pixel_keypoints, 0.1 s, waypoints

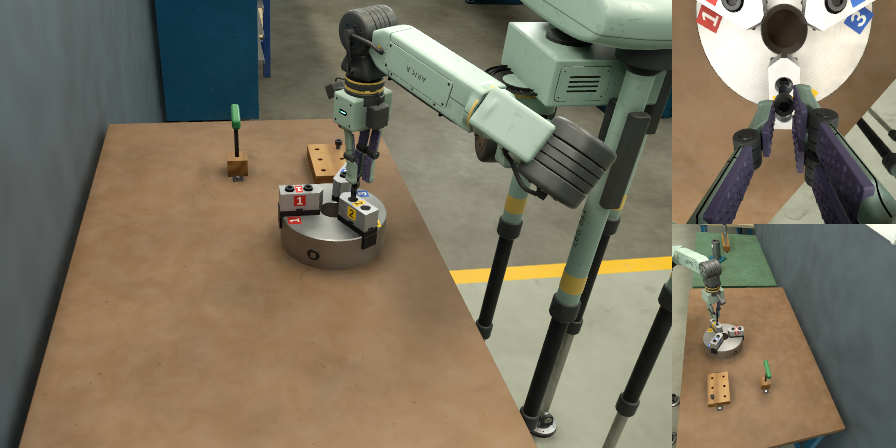R 38 -92 1128, -5 83 55, 77 -32 55, 14. Base. Camera 1544, 5 -83 -55

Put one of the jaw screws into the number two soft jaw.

R525326500514424502527418499 B500500500
